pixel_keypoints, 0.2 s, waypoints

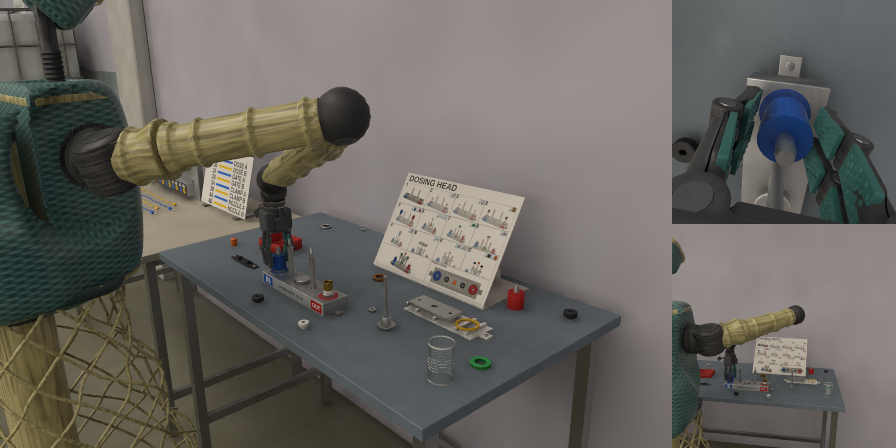R -165 98 1692, 4 96 29, 88 -17 44, 49. Base. Camera 668, -4 -95 -30

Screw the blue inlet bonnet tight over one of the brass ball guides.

R439489500434555493450544507 B500500500
